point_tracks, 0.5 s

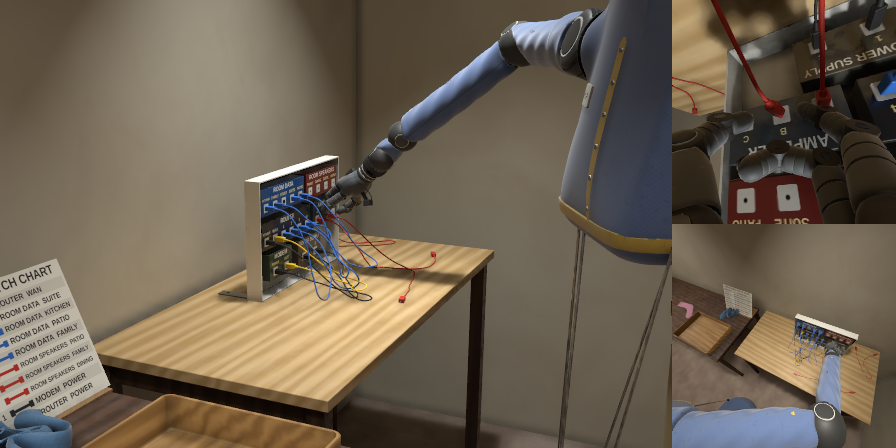R -18 -44 2612, -59 57 58, -71 -1 -71, 25, tips 0 -48 173, 15 24 180, -15 -25 119. Base. Camera 1573, 0 -97 -23
0: (352.1, 186.3, 2.542)
1: (334.3, 209.1, 2.628)
2: (324.1, 208.8, 2.596)
3: (0.000, -0.048, 0.173)
4: (0.015, 0.024, 0.180)
5: (-0.015, -0.025, 0.119)
base: (0.000, 0.000, 0.000)

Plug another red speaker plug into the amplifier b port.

0: (352.1, 186.6, 2.541)
1: (333.6, 209.4, 2.625)
2: (324.7, 209.2, 2.597)
4: (0.015, 0.013, 0.178)
